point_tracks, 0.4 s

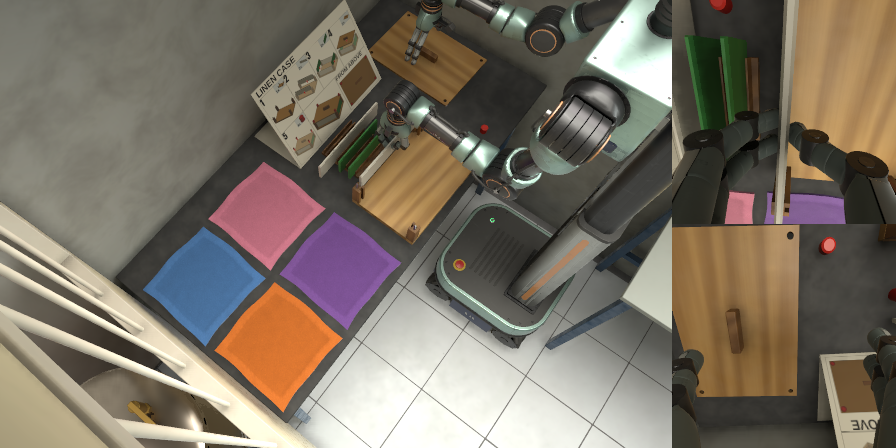R 267 -544 1703, 3 38 93, -62 73 -28, 126, tips 0 -75 146, 12 74 147, -12 74 147. L 158 -231 1625, -2 33 94, 77 60 -19, 2, tips 0 10 145, 12 -9 146, -12 -9 146. Base. Camera 2368, -2 -38 -93
0: (429.2, 12.7, 1.592)
1: (437.9, 26.0, 1.724)
2: (409.9, 57.4, 1.683)
3: (0.000, -0.075, 0.146)
4: (0.012, 0.074, 0.147)
5: (-0.012, 0.074, 0.147)
10: (395.5, 121.2, 1.512)
11: (393.4, 144.5, 1.623)
12: (387.3, 140.1, 1.628)
13: (0.000, 0.010, 0.145)
14: (0.012, -0.009, 0.146)
15: (-0.012, -0.009, 0.146)
base: (0.000, 0.000, 0.000)

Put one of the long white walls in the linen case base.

0: (429.2, 12.7, 1.592)
1: (437.9, 26.0, 1.724)
2: (409.8, 57.4, 1.683)
10: (395.2, 122.2, 1.517)
11: (392.8, 145.1, 1.628)
12: (387.3, 141.1, 1.632)
13: (0.000, -0.014, 0.132)
14: (0.012, 0.011, 0.136)
15: (-0.012, 0.011, 0.136)
